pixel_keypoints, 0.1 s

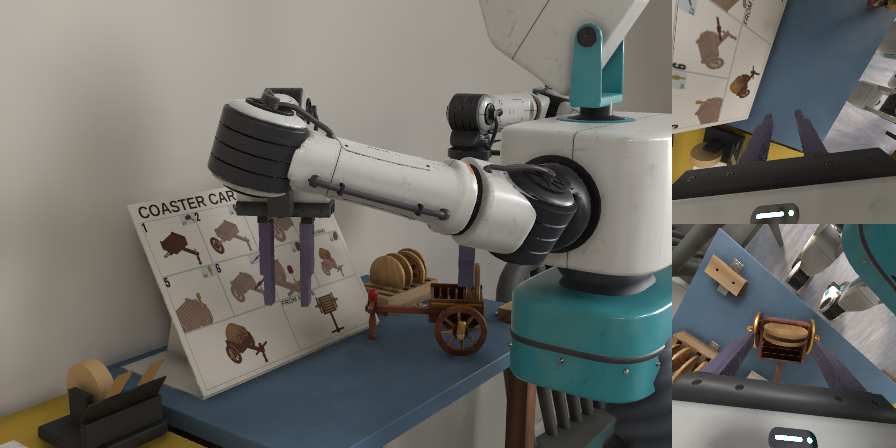R 215 76 1378, 0 98 21, -15 20 -97, 104. L -68 101 1169, 1 98 21, 99 3 -15, 40. Camera 492, -1 -98 -21

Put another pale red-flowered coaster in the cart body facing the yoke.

R623434509628527507615553511
